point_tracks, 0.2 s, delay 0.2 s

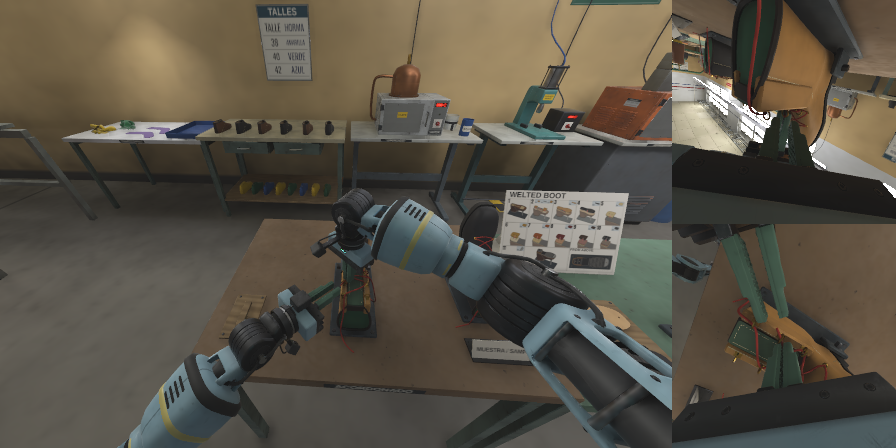R 34 136 588, -1 80 61, -67 -46 59, 1. L -9 163 558, 73 -33 59, -67 -45 58, 13. Base. Camera 615, 0 -80 -60
0: (350.1, 240.5, 0.515)
1: (350.7, 277.2, 0.581)
2: (344.9, 272.4, 0.594)
10: (290.3, 316.3, 0.486)
11: (327.0, 284.5, 0.567)
12: (335.9, 292.8, 0.548)
base: (0.000, 0.000, 0.000)

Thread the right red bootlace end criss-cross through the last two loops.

0: (350.2, 240.5, 0.515)
1: (350.8, 277.3, 0.581)
2: (345.0, 272.4, 0.594)
10: (293.4, 314.1, 0.491)
11: (329.4, 282.8, 0.572)
12: (338.3, 291.0, 0.552)
